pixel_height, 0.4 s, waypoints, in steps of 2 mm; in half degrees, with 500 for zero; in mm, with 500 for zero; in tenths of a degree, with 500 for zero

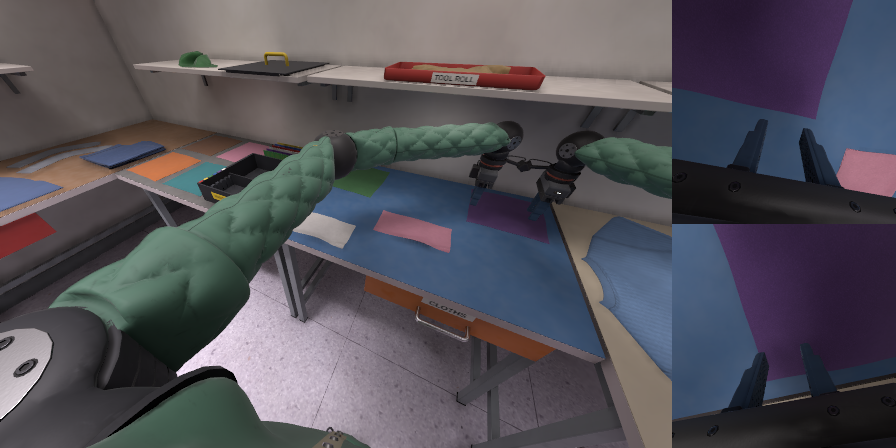R 625 445 563, 0 100 1, 47 0 88, 38. L 477 446 645, -1 100 -1, -48 -1 -88, 38. Base. Camera 1273, -1 66 76, 100 1 0

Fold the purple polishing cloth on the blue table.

R540207406500500499500 L484194406501500500500 B500500500
